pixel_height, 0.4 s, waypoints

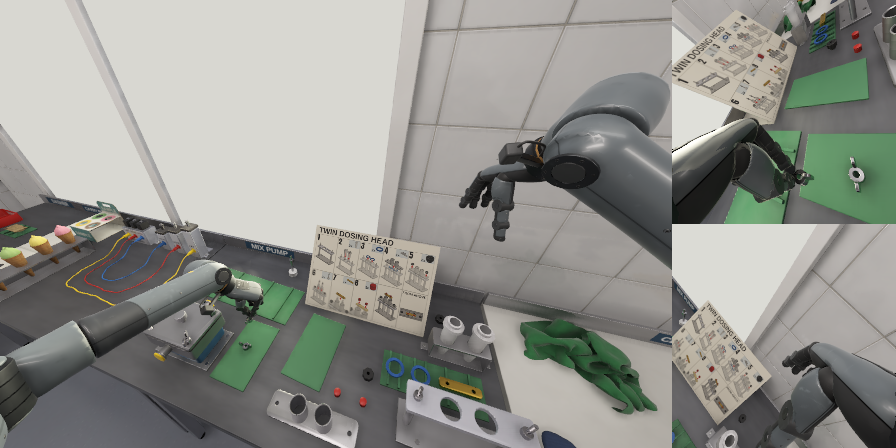R 293 233 381, 0 100 0, 4 0 100, 96, tips 17 -13 122, 29 106 123, 6 107 125, -18 107 121. L -273 641 454, -11 99 2, -91 -9 -40, 0, tips 15 -35 123, 24 -49 124, 6 -44 70, -13 -40 62. Base. Camera 715, 0 55 84, 100 0 0

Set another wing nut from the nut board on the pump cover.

R482215482 L230289147501461500500t503489496i500505497m500500496r500500496 B500500500
